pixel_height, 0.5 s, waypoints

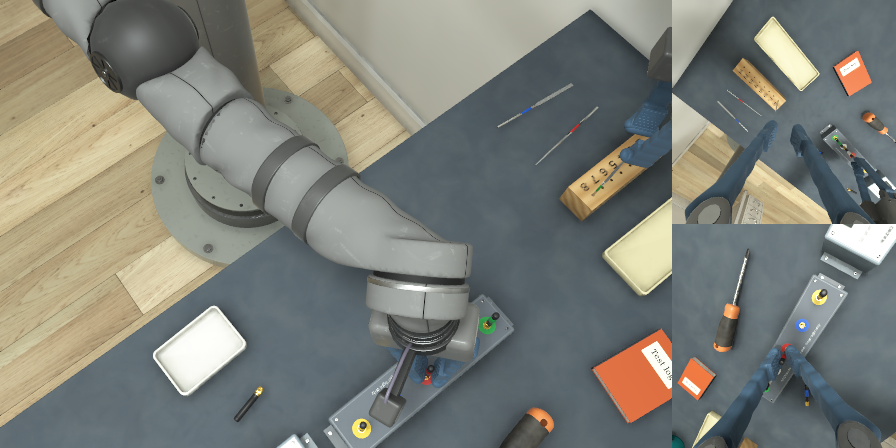R 106 752 118, 16 98 -15, -95 19 23, 7. L 324 604 337, 0 100 0, -28 0 -96, 22. Camera 821, 0 93 37, 100 0 0

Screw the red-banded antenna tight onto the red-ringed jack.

R429368069510563490515 L641138216
